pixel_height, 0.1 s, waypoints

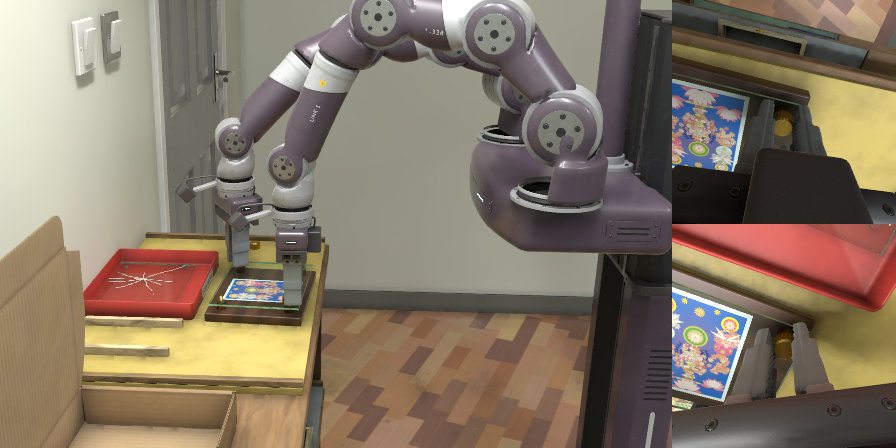R -173 555 1452, 1 100 1, -46 0 89, 19. L -62 554 1281, 1 100 -1, 0 -1 -100, 20. Base. Camera 613, 0 32 95, 100 -1 0

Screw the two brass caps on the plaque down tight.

R237256059500500500515 L292293059501500500480 B500500500
